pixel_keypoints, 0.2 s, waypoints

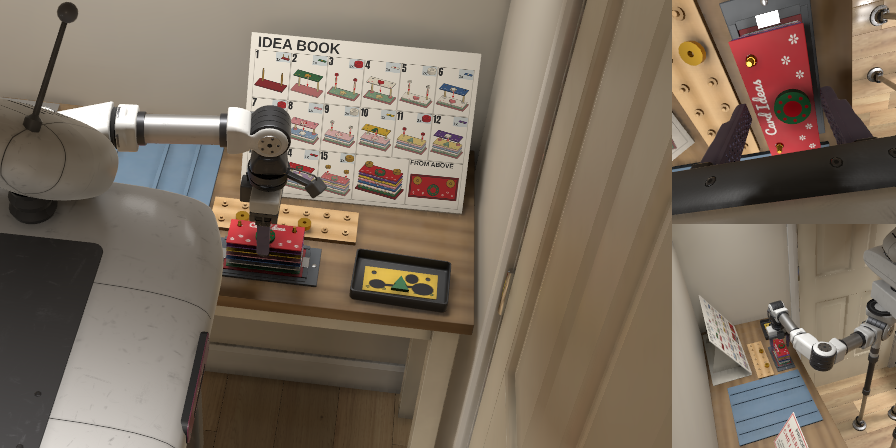R -121 13 1936, -7 72 69, -9 69 -72, 70. Base. Camera 1434, 7 -72 -69

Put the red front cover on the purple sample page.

R432432499433481500426538498 B500500500
